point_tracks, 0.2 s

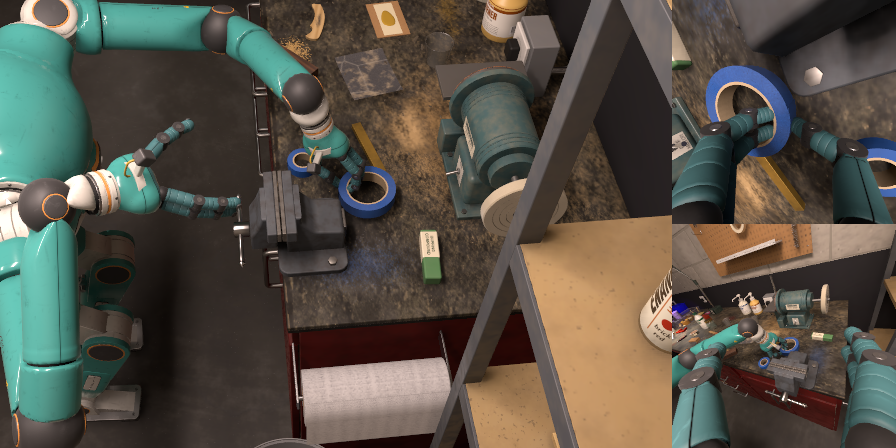R -189 -83 1168, 79 -26 56, 48 82 -30, 126, tips 0 -75 146, 12 74 147, -12 74 147. L 16 -82 1584, 32 64 70, -89 -5 45, 14, tips 0 14 142, 12 -16 144, -12 -17 145. Camera 2060, 3 -57 -82
0: (128.8, 184.6, 1.101)
1: (184.1, 126.3, 1.190)
2: (227.6, 206.8, 1.147)
3: (0.000, -0.075, 0.146)
4: (0.012, 0.074, 0.147)
5: (-0.012, 0.074, 0.147)
10: (323.1, 138.5, 1.500)
11: (335.5, 181.5, 1.592)
12: (350.7, 181.9, 1.577)
13: (0.000, 0.014, 0.142)
14: (0.012, -0.016, 0.144)
15: (-0.012, -0.017, 0.145)

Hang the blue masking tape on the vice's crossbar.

0: (128.6, 184.6, 1.101)
1: (183.9, 126.3, 1.190)
2: (227.4, 206.8, 1.147)
10: (322.9, 130.1, 1.481)
11: (338.7, 174.2, 1.569)
12: (347.9, 174.4, 1.560)
13: (0.000, -0.010, 0.129)
14: (0.012, 0.005, 0.135)
15: (-0.012, 0.005, 0.136)
